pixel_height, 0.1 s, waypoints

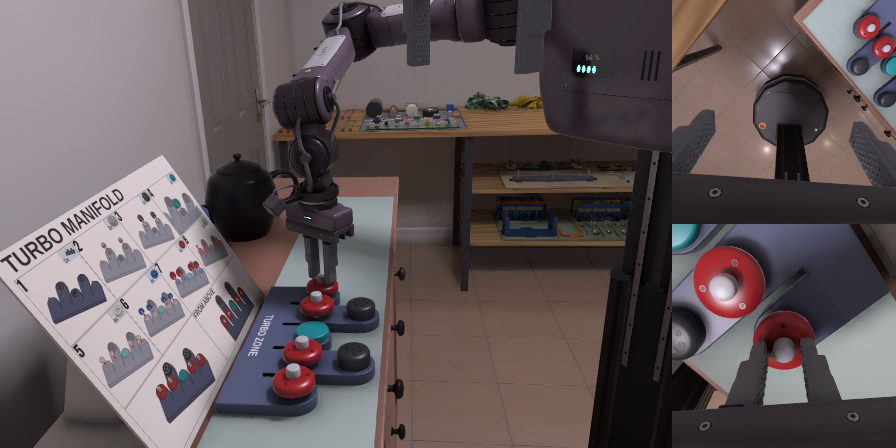R -44 413 860, 0 100 0, -75 0 67, 26. L 106 39 480, 0 100 0, -56 0 83, 110. Camera 475, -2 35 93, 100 5 0

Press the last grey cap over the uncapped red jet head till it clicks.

R320250102500501500503 L468053436
